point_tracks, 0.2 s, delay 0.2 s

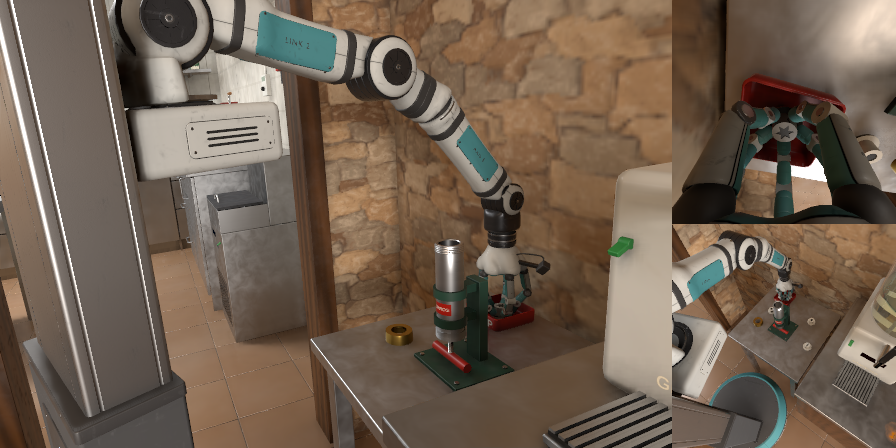R 375 188 1072, 8 97 25, -96 0 29, 28, tips 0 -22 147, 21 -7 147, 13 18 147, -13 18 147, -20 -7 147. Base. Camera 1224, -8 -97 -25
0: (500.6, 255.8, 1.042)
1: (511.3, 306.5, 1.065)
2: (488.9, 305.4, 1.079)
3: (0.000, -0.022, 0.147)
4: (0.021, -0.007, 0.147)
5: (0.013, 0.018, 0.147)
6: (-0.013, 0.018, 0.147)
7: (-0.020, -0.007, 0.147)
base: (0.000, 0.000, 0.000)

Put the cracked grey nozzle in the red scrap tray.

0: (500.6, 249.0, 1.037)
1: (514.0, 300.3, 1.058)
2: (486.2, 298.9, 1.076)
3: (0.000, -0.029, 0.146)
4: (0.028, -0.009, 0.146)
5: (0.017, 0.024, 0.146)
6: (-0.018, 0.024, 0.146)
7: (-0.029, -0.010, 0.146)
